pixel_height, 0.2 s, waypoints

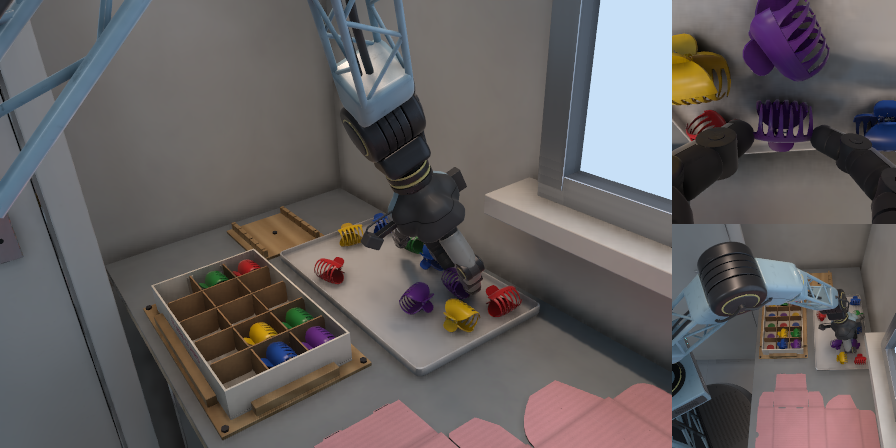R 144 476 754, 37 92 15, -37 0 93, 44, tips 0 -36 175, 30 122 159, 0 31 178, -30 122 159. Base. Camera 527, -4 46 89, 100 8 0

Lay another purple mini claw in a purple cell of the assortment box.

R444254083500507500497t500501500i500499501m500498500r500499501 B500500500
